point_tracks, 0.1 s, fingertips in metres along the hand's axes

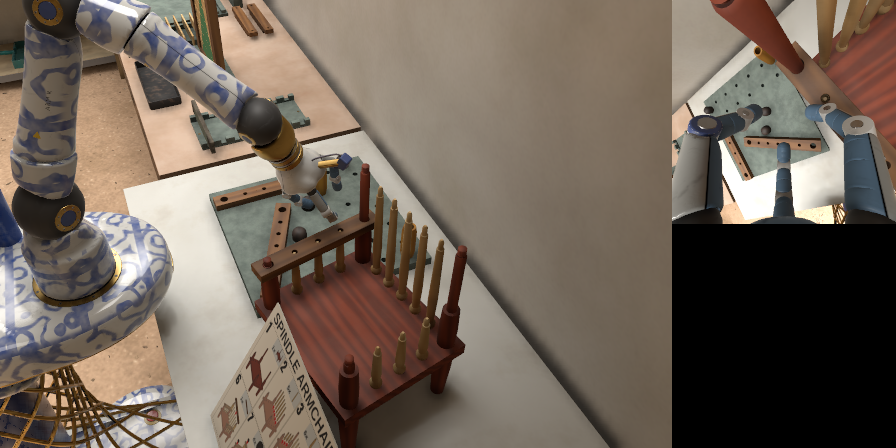R -21 -43 1184, 40 47 79, -56 81 -19, 56, tips 0 -36 147, 31 18 147, -31 18 147. Base. Camera 1064, -1 -73 -68
0: (295.4, 165.6, 1.090)
1: (335.4, 184.0, 1.192)
2: (312.7, 216.2, 1.177)
3 thumb: (0.000, -0.036, 0.147)
4 index: (0.031, 0.018, 0.147)
5 middle: (-0.031, 0.018, 0.147)
base: (0.000, 0.000, 0.000)

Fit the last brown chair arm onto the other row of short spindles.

0: (284.4, 151.6, 1.138)
1: (319.6, 170.0, 1.245)
2: (304.0, 202.9, 1.220)
